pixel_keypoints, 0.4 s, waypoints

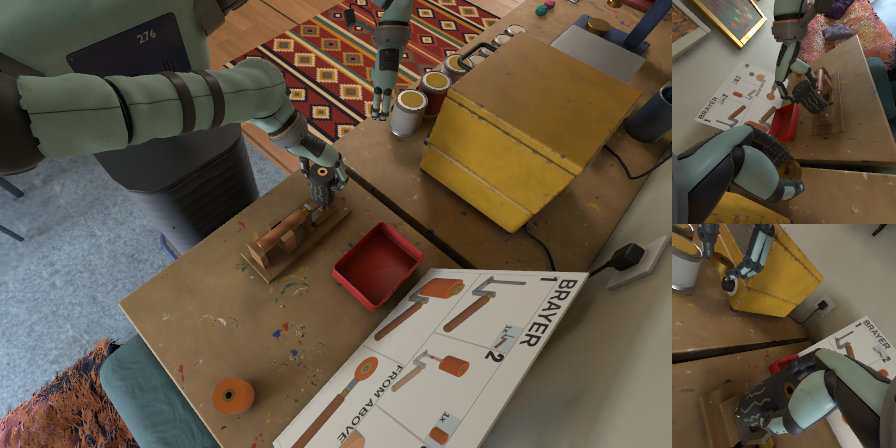R -25 -86 635, -4 48 88, 94 31 -12, 41, tips 13 12 104, 18 66 105, 3 65 105. L 83 -232 679, -4 48 88, 0 -88 48, 21, tips 13 -22 105, 18 -56 105, 4 -55 105. Base. Camera 644, 4 -48 -88

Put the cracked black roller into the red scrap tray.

R496327375481403396507415398t501517497i499489498m500494499 L550245500539321495540334505t500490498i500505499m500505499 B500500500
